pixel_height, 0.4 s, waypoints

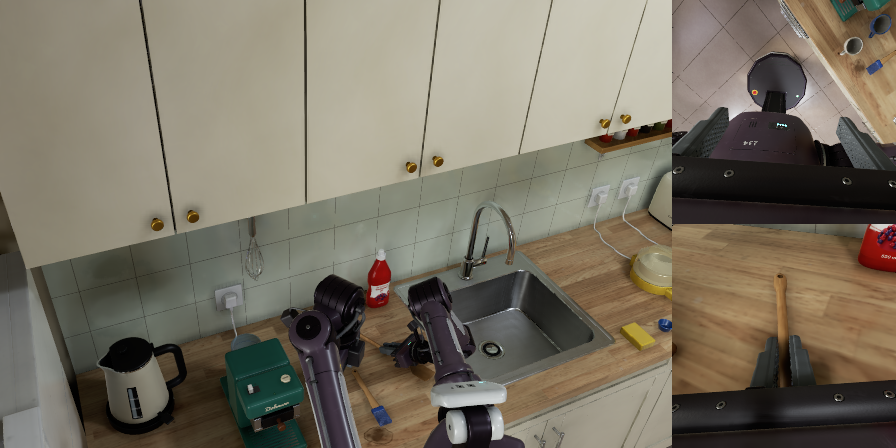R 185 1475 1377, -67 50 55, 64 0 77, 11. L 22 933 782, 0 100 0, 35 0 94, 110. Camera 1489, 1 59 81, 100 -2 0

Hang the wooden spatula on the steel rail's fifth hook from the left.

R385343034500501500489 L336382556500500500500
